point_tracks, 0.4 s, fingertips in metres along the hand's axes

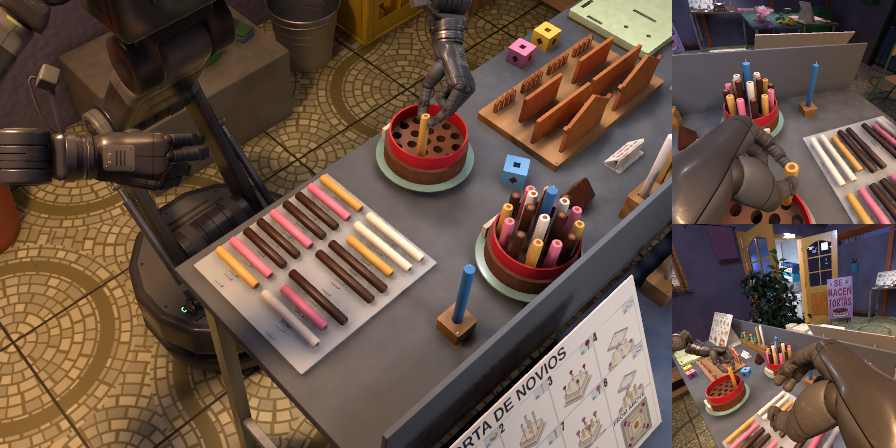R -213 -113 1072, 47 -13 87, 88 12 -45, 24, tips 15 27 124, 23 66 126, 7 66 125, -10 40 66, -21 39 60. L 167 -194 1365, -47 81 36, -63 -59 50, 3, tips 15 -34 124, 16 -59 125, 7 -45 63, -10 -43 56, -21 -40 52. Base. Camera 1932, 0 -62 -79
0: (126.0, 147.7, 0.967)
1: (173.7, 142.7, 1.082)
2: (198.1, 145.0, 1.062)
3 thumb: (0.015, 0.027, 0.124)
4 index: (0.023, 0.066, 0.126)
5 middle: (0.007, 0.066, 0.125)
6 ring: (-0.010, 0.040, 0.066)
7 little: (-0.021, 0.039, 0.060)
10: (462.2, 57.8, 1.322)
11: (422.7, 113.1, 1.370)
12: (431.4, 119.6, 1.359)
13 thumb: (0.015, -0.034, 0.124)
14 index: (0.016, -0.059, 0.125)
15 middle: (0.007, -0.045, 0.063)
16 ring: (-0.010, -0.043, 0.056)
17 little: (-0.021, -0.040, 0.052)
base: (0.000, 0.000, 0.000)

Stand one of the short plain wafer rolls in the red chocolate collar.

0: (125.9, 147.8, 0.967)
1: (173.7, 142.9, 1.082)
2: (198.0, 145.1, 1.062)
5 middle: (0.007, 0.065, 0.125)
10: (460.7, 66.5, 1.337)
11: (422.3, 121.3, 1.384)
12: (429.9, 127.0, 1.374)
13 thumb: (0.016, -0.044, 0.121)
14 index: (0.017, -0.050, 0.122)
16 ring: (-0.011, -0.042, 0.056)
17 little: (-0.021, -0.041, 0.052)
